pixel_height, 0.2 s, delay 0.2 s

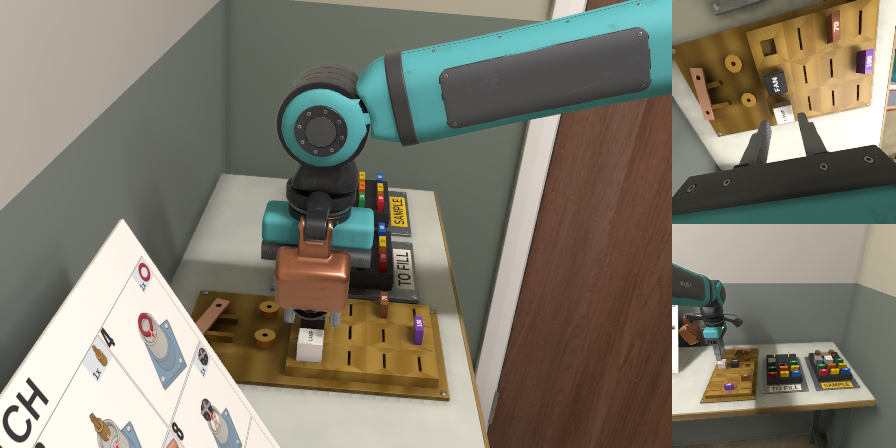R 7 441 636, 0 100 0, 100 0 -4, 38. Camera 521, 3 46 89, 100 -7 0

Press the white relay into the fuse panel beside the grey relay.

R311324061500500500500
